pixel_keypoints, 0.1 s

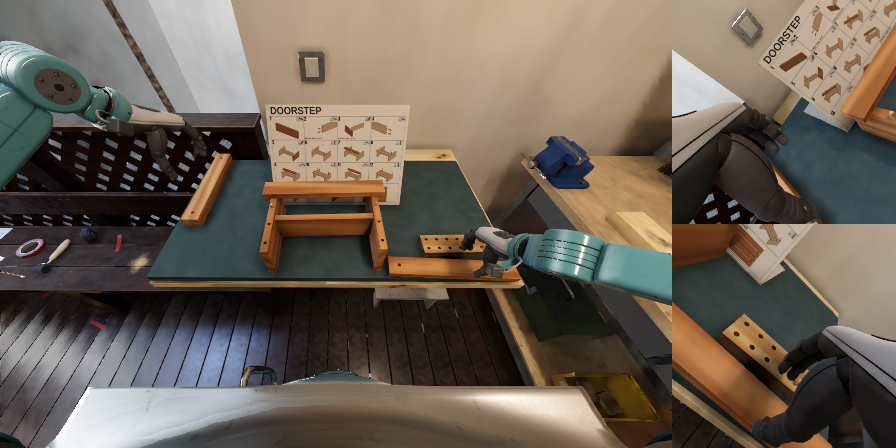R 342 88 563, 0 62 78, 1 -78 62, 60, tips 15 9 125, 21 84 125, 5 84 125. L -333 -139 501, 0 62 78, -32 74 -59, 72, tips 15 -3 124, 21 -90 125, 4 -90 125. Base. Head 0 52. Camera 582, 0 -62 -78

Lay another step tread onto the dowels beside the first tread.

R660510506639572509629535500t500500500i500500500m500500500 L317323500337423504364390496t500500500i500500500m500501500 B500500500 E500499
